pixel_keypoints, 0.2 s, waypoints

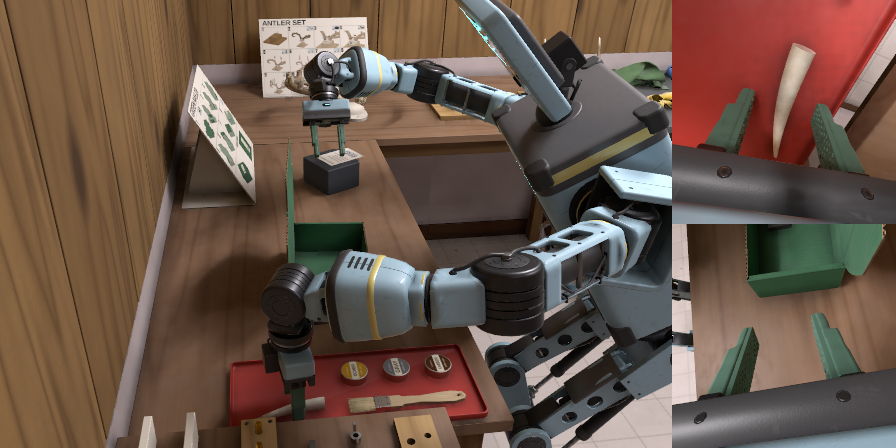R -15 -172 1525, 9 97 -21, -99 7 -12, 48. L -68 284 1048, 0 88 48, 27 47 -84, 52. Base. Camera 791, 1 -87 -49

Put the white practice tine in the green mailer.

R488319500 L455683506463792506453746506 B500500500
